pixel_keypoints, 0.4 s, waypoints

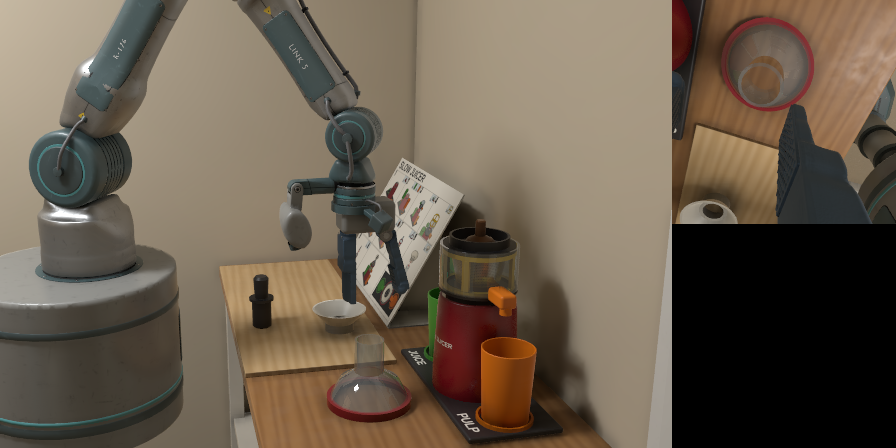R 28 108 1263, 0 97 26, -97 7 -25, 66. Camera 610, 0 -97 -25

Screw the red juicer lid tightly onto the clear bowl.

R516564516542669514489677517
